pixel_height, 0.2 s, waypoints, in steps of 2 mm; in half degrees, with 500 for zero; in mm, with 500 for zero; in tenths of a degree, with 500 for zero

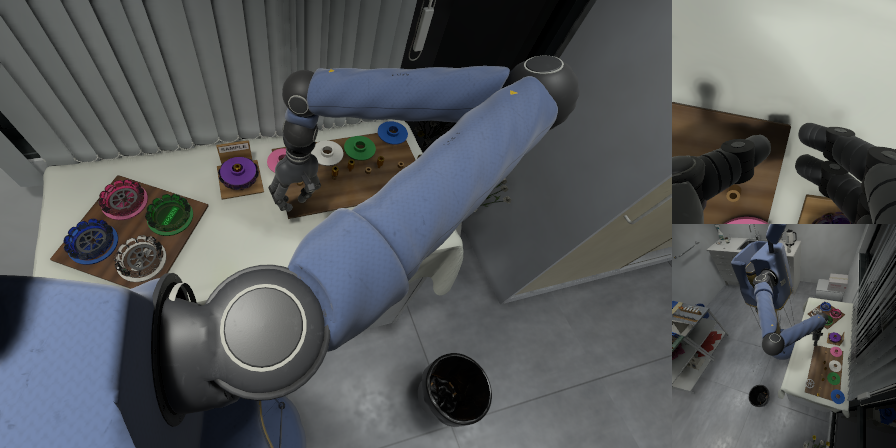R -54 897 612, -7 100 -3, -91 -8 -41, 23, tips 0 -23 177, 15 22 178, -15 22 178. Base. Camera 1908, 6 86 51, 100 -7 0

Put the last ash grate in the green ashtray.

R338187505501508499499t500499500i500500500m500500500
